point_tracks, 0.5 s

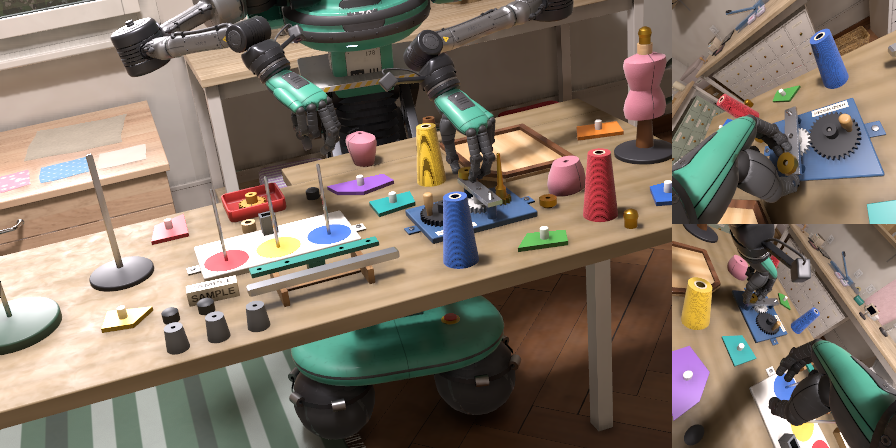R -33 -140 1570, 14 90 42, 77 17 -61, 30, tips 15 24 125, 24 69 125, 6 69 126, -10 40 66, -22 39 60. L 226 -94 1563, 12 90 41, -60 -27 75, 33, tips 15 -23 125, 24 -71 126, 6 -71 125, -10 -40 65, -22 -40 59. Camera 671, -14 -90 -42
0: (305.6, 76.7, 1.520)
1: (305.4, 141.2, 1.586)
2: (327.0, 144.4, 1.555)
3: (0.015, 0.024, 0.125)
4: (0.024, 0.069, 0.125)
5: (0.006, 0.069, 0.126)
6: (-0.010, 0.040, 0.066)
7: (-0.022, 0.039, 0.060)
10: (460.8, 102.9, 1.513)
11: (454.3, 165.6, 1.583)
12: (475.9, 172.3, 1.543)
13: (0.015, -0.023, 0.125)
14: (0.024, -0.071, 0.126)
15: (0.006, -0.071, 0.125)
16: (-0.010, -0.040, 0.065)
17: (-0.022, -0.040, 0.059)

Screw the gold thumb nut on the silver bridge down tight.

0: (305.3, 76.9, 1.520)
1: (305.2, 141.4, 1.586)
2: (326.9, 144.6, 1.555)
3: (0.015, 0.024, 0.124)
7: (-0.021, 0.039, 0.060)
10: (459.9, 103.6, 1.513)
11: (449.6, 169.9, 1.570)
12: (480.0, 168.8, 1.556)
15: (0.006, -0.070, 0.125)
17: (-0.021, -0.040, 0.059)
